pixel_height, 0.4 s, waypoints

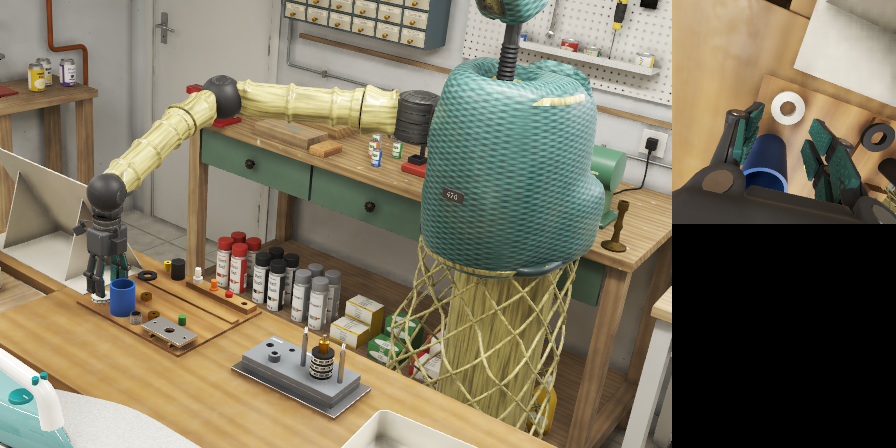R -449 984 1829, 0 100 1, 56 -1 83, 60. Camera 1042, 4 39 92, 100 -9 0

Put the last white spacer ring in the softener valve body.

R107293028500500500500
